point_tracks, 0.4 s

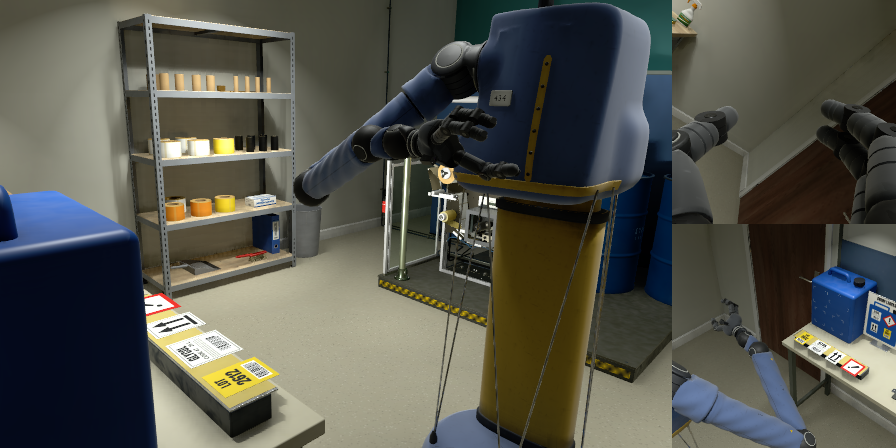R 282 -136 871, 53 18 -83, -62 -59 -52, 86, tips 0 -61 177, 15 48 178, -15 48 178. Base. Camera 482, 1 -97 -25
0: (444.7, 143.8, 0.971)
1: (505.7, 166.0, 0.899)
2: (478.9, 125.9, 0.843)
3: (0.000, -0.061, 0.177)
4: (0.015, 0.048, 0.178)
5: (-0.015, 0.048, 0.178)
base: (0.000, 0.000, 0.000)

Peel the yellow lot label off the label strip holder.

0: (438.7, 169.1, 1.006)
1: (474.8, 188.3, 0.899)
2: (454.1, 155.8, 0.881)
3: (0.000, -0.044, 0.177)
4: (0.015, 0.029, 0.178)
5: (-0.015, 0.029, 0.178)
